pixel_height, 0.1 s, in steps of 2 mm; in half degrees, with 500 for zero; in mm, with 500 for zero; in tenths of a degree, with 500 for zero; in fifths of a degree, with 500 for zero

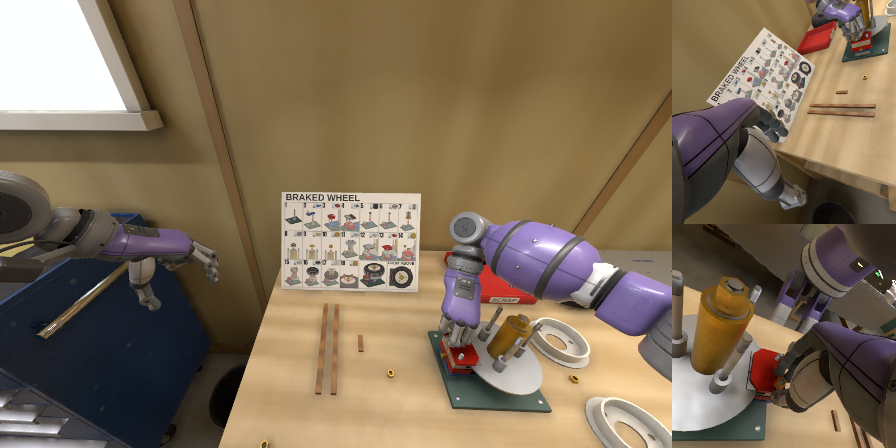R 253 456 278, -1 100 0, -38 0 -93, 17, tips 15 30 125, 23 62 125, 6 63 125, -10 40 66. L -263 305 267, 0 100 0, -72 0 -69, 75, tips 15 -2 125, 24 -92 126, 7 -92 126, -10 -40 66. Base. Head 1 33. Camera 1372, 0 54 84, 100 0 0

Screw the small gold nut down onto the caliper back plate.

R453331458500501500498t500502500i500497500m500498500r500500500 L184287534500500500499i500500500m500500500r500500499 B500500500 E501499
